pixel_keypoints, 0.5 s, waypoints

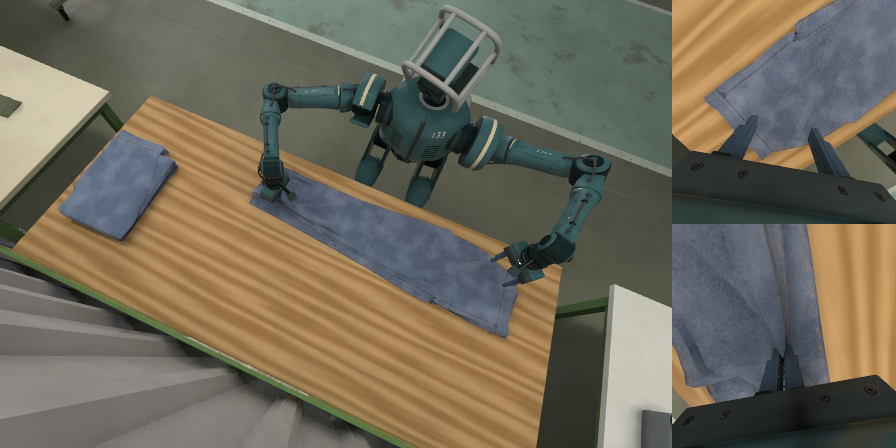R -216 -95 1194, -8 38 92, -50 79 -37, 5. L 511 148 996, -21 41 89, -28 -89 35, 70. Base. Camera 1112, 8 -38 -92

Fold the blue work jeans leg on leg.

R436441501440463499438466502 L691551500 B500500500
